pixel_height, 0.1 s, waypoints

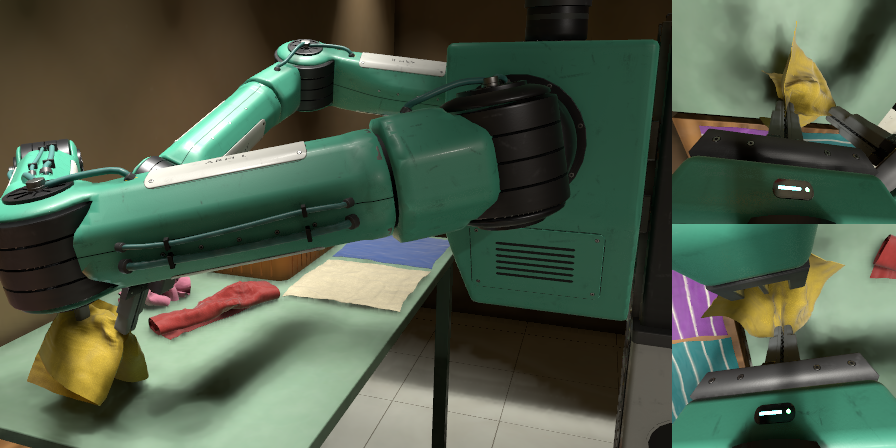R -293 361 842, -36 92 15, 38 0 93, 2. L -372 357 875, 10 99 -4, 92 -11 -37, 2. Base. Camera 489, 0 26 97, 100 1 0

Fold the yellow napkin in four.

R124317136500500500501 L073306140501500501501 B500500500
